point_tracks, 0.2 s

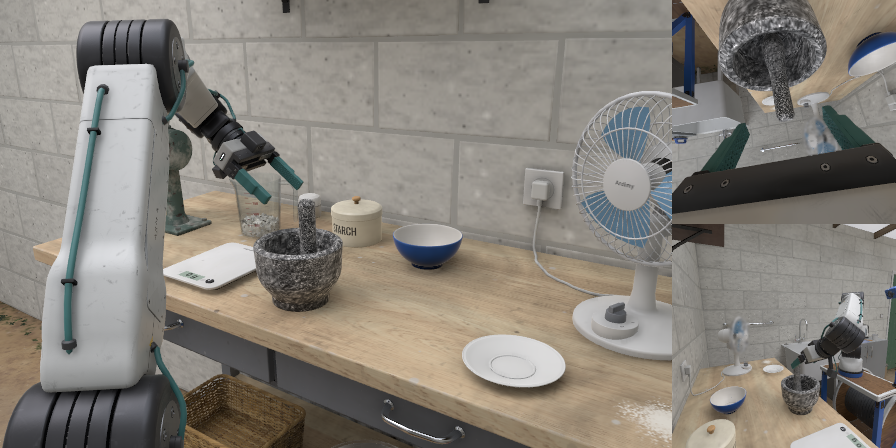R -103 -65 1117, 71 68 -18, 48 -29 83, 98. Camera 1386, -3 -95 -31
0: (235.5, 145.4, 1.139)
1: (260.9, 195.8, 1.068)
2: (296.5, 180.6, 1.166)

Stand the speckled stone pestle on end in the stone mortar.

0: (234.5, 143.0, 1.138)
1: (258.1, 194.0, 1.063)
2: (297.2, 177.6, 1.170)
